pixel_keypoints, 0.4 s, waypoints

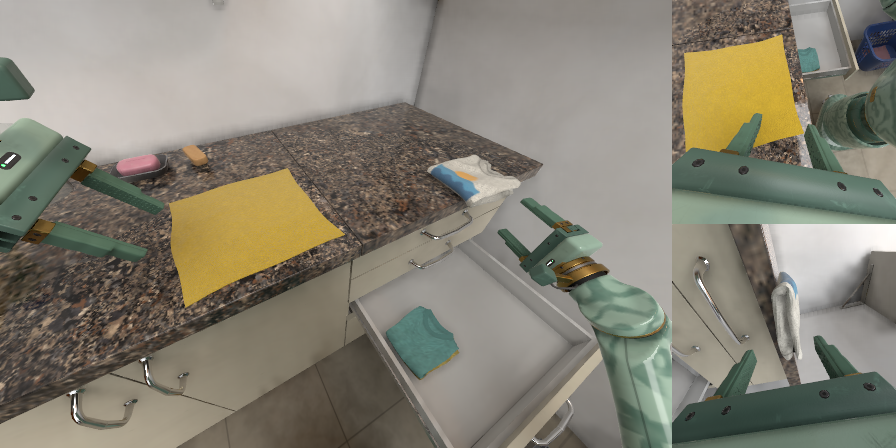R 385 -9 477, -21 -70 68, 0 -70 -72, 80. L -238 4 273, 51 43 74, 16 80 -58, 60. Base. Head 0 46. Camera 743, 0 -70 -72

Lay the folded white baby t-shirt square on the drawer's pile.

R698511605646479581668427593 L142411499 B500500500 E500500
